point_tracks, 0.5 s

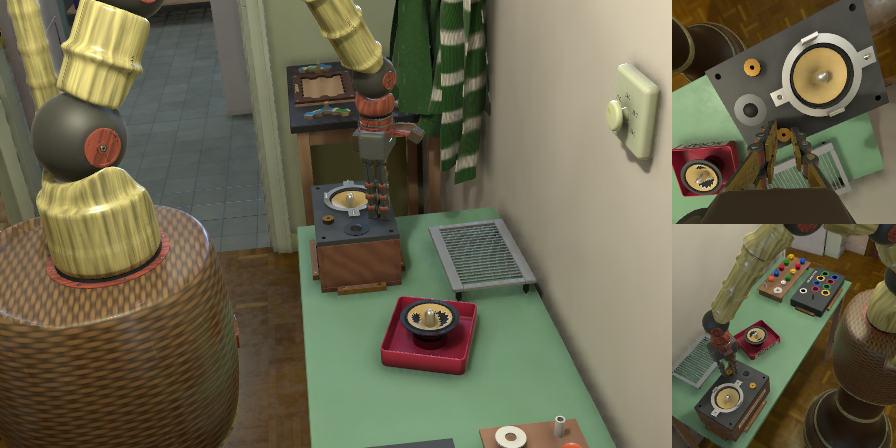R 92 -36 1657, 8 86 50, 31 -50 81, 21. Base. Camera 956, -7 -86 -50
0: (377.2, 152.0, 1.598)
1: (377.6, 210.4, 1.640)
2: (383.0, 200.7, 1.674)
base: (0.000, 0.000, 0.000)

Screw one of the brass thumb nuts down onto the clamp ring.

0: (359.0, 140.0, 1.594)
1: (363.7, 198.3, 1.638)
2: (361.7, 190.0, 1.670)
